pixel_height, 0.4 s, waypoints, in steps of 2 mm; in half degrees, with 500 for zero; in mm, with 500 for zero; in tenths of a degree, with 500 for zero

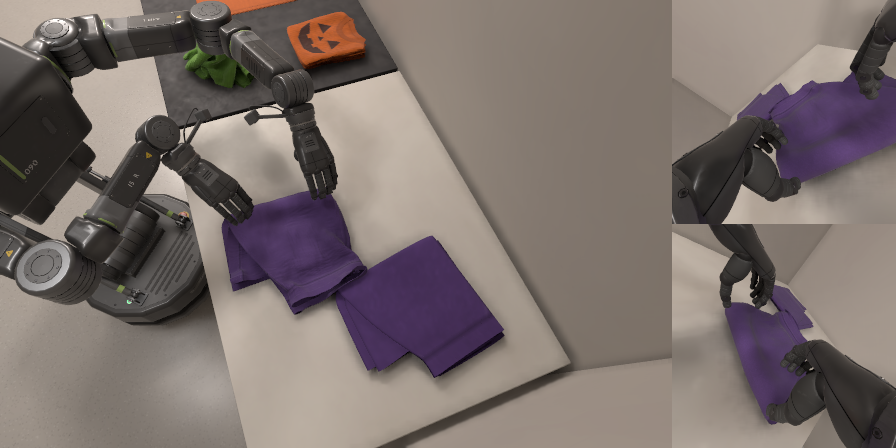R -221 805 424, 14 99 -9, 83 -17 -53, 59, tips 15 10 125, 21 84 125, 4 84 126, -13 84 122, -27 86 110. L -46 804 478, 6 98 -16, -36 17 91, 53, tips 15 -13 124, 21 -81 125, 4 -81 126, -13 -81 122, -27 -83 109. Base. Camera 1682, 1 91 42, 100 -2 0

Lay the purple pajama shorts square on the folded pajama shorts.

R239214409500500500501t500500500i500500500m500500500r500500500l500499500 L311195410500500500501t500500500i500500500m500500500l500500500 B500500500
